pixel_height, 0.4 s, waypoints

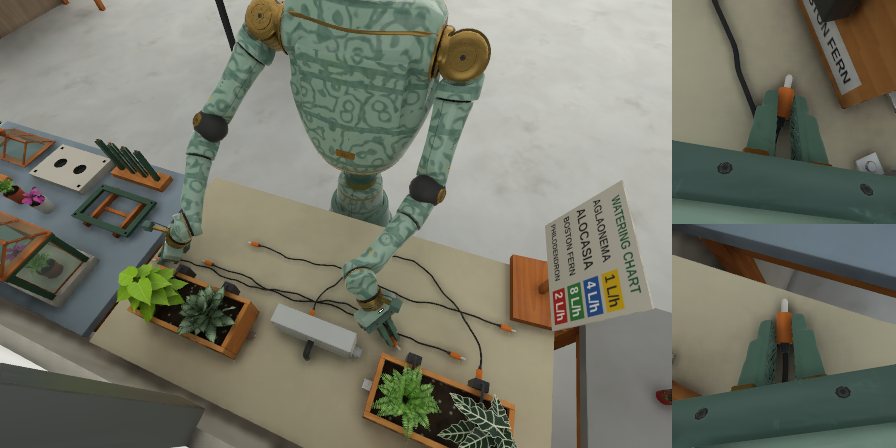R -598 886 457, -69 71 -13, -19 0 98, 15. L 110 884 201, 41 72 -56, -78 -3 -62, 13. Base. Camera 902, -4 84 54, 100 4 0

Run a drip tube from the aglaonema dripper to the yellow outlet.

R161254028500498500485 L391334031500502500487 B500500500
